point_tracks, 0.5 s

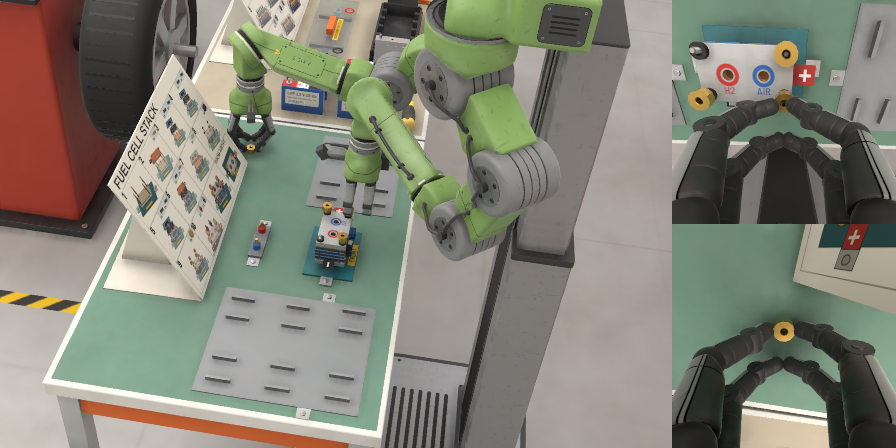R -192 -186 2089, -6 74 67, -99 3 -12, 15, tips 18 -15 147, 18 16 147, -18 6 143, -18 -8 144. L 45 -35 1818, -6 73 68, 15 -66 73, 5, tips 20 9 145, 18 -12 144, -18 -5 144, -18 5 144. Base. Camera 1296, 5 -74 -67
0: (249.5, 96.3, 2.008)
1: (257.6, 140.5, 2.091)
2: (241.9, 140.7, 2.087)
3: (0.018, -0.015, 0.147)
4: (0.018, 0.016, 0.147)
5: (-0.018, 0.006, 0.143)
6: (-0.018, -0.008, 0.144)
10: (362.9, 157.1, 1.736)
11: (358.7, 200.9, 1.827)
12: (357.0, 209.2, 1.808)
13: (0.020, 0.009, 0.145)
14: (0.018, -0.012, 0.144)
15: (-0.018, -0.005, 0.144)
16: (-0.018, 0.005, 0.144)
base: (0.000, 0.000, 0.000)

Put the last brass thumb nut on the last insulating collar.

0: (248.7, 96.6, 2.009)
1: (253.6, 140.8, 2.091)
2: (244.7, 141.0, 2.089)
3: (0.018, -0.007, 0.144)
4: (0.018, 0.004, 0.143)
5: (-0.018, 0.004, 0.143)
6: (-0.018, -0.007, 0.144)
10: (359.8, 162.9, 1.742)
11: (357.4, 207.6, 1.830)
12: (354.3, 213.8, 1.816)
13: (0.018, -0.005, 0.138)
14: (0.018, 0.012, 0.133)
15: (-0.018, 0.013, 0.133)
16: (-0.018, -0.013, 0.134)
